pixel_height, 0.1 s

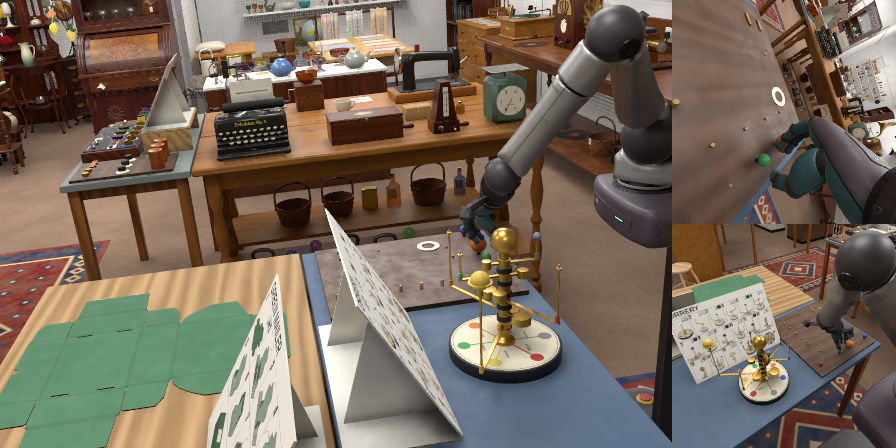R 294 661 1505, 29 94 19, -54 0 84, 34, tips 15 22 124, 24 71 126, 6 71 125, -10 40 66, -21 39 60. Base. Camera 736, -3 36 93, 100 9 0

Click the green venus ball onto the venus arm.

R485241071500500500501t500500501i500500500m500501500r500500500l500500500 B500500500
